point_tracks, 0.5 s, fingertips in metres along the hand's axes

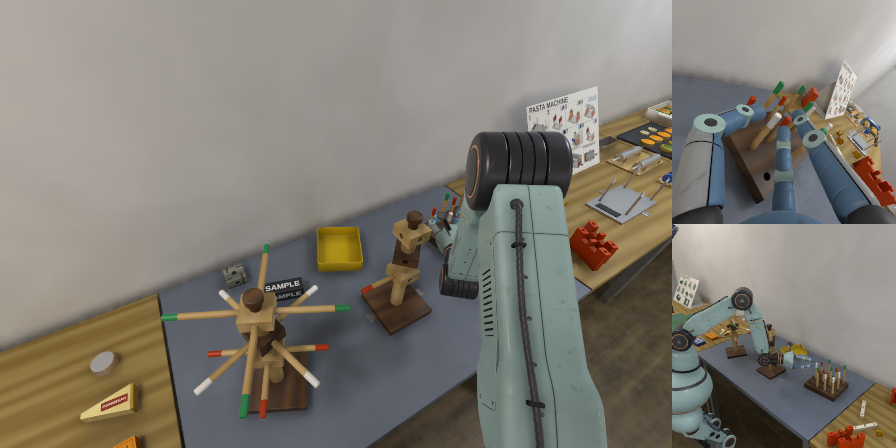R 331 -17 885, 25 -56 79, 97 11 -23, 29, tips 0 -32 146, 13 12 156, -16 8 155. Base. Head -29 42. Camera 730, 0 -74 -67
0: (454.7, 243.2, 0.791)
1: (443.5, 216.0, 0.891)
2: (461.8, 217.9, 0.880)
3 thumb: (0.000, -0.032, 0.146)
4 index: (0.013, 0.012, 0.156)
5 middle: (-0.016, 0.008, 0.155)
base: (0.000, 0.000, 0.000)
head: (-0.499, 0.738)

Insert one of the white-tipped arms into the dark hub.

0: (454.6, 244.3, 0.805)
1: (443.7, 217.7, 0.905)
2: (461.4, 219.5, 0.894)
base: (0.000, 0.000, -0.001)
head: (-0.496, 0.738)
